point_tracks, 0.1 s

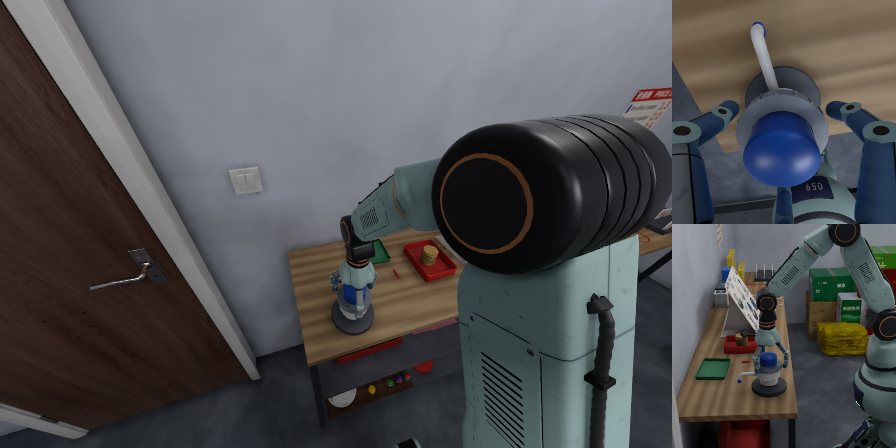R 55 209 656, 0 79 62, 91 26 -33, 105, tips 0 -63 146, 52 29 146, -52 30 146. Base. Camera 677, 0 -78 -62
0: (356.1, 267.0, 0.582)
1: (334.4, 286.8, 0.677)
2: (374.5, 302.3, 0.635)
3: (0.000, -0.063, 0.146)
4: (0.052, 0.029, 0.146)
5: (-0.052, 0.030, 0.146)
base: (0.000, 0.000, 0.000)

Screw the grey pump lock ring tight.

0: (356.1, 266.8, 0.582)
1: (333.7, 286.3, 0.677)
2: (375.3, 302.5, 0.634)
4: (0.055, 0.031, 0.146)
5: (-0.054, 0.031, 0.146)
